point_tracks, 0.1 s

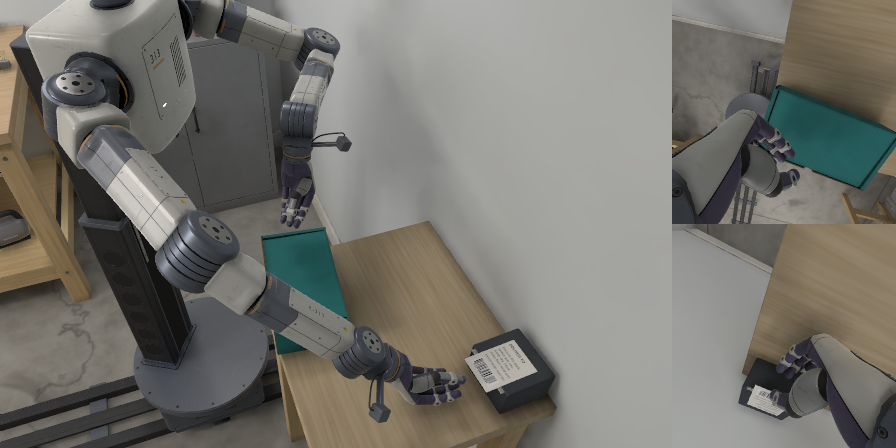R 224 302 999, 99 -1 12, -8 70 71, 25, tips 15 27 124, 21 66 125, 4 67 125, -12 67 122, -28 70 109. L -91 -6 1174, -26 96 -12, -21 -18 -96, 15, tips 15 -22 124, 21 -51 125, 4 -53 125, -12 -51 122, -28 -90 109. Base. Camera 989, 0 -71 -70
0: (391.7, 387.4, 0.985)
1: (457.6, 378.8, 0.983)
2: (451.9, 390.5, 1.015)
3: (0.015, 0.027, 0.124)
4: (0.021, 0.066, 0.125)
5: (0.004, 0.067, 0.125)
6: (-0.012, 0.067, 0.122)
7: (-0.028, 0.070, 0.109)
10: (308.0, 168.5, 1.188)
11: (291.0, 218.7, 1.157)
12: (295.5, 221.6, 1.190)
13: (0.015, -0.022, 0.124)
14: (0.021, -0.051, 0.125)
15: (0.004, -0.053, 0.125)
16: (-0.012, -0.051, 0.122)
17: (-0.028, -0.090, 0.109)
base: (0.000, 0.000, 0.000)

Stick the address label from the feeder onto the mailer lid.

0: (393.6, 387.1, 0.985)
1: (459.5, 378.8, 0.984)
2: (453.8, 390.8, 1.015)
6: (-0.012, 0.068, 0.122)
7: (-0.028, 0.069, 0.109)
10: (307.7, 168.6, 1.189)
11: (291.5, 219.2, 1.161)
12: (294.6, 221.4, 1.185)
13: (0.016, -0.032, 0.123)
14: (0.021, -0.047, 0.124)
15: (0.004, -0.052, 0.124)
16: (-0.012, -0.050, 0.122)
17: (-0.027, -0.090, 0.109)
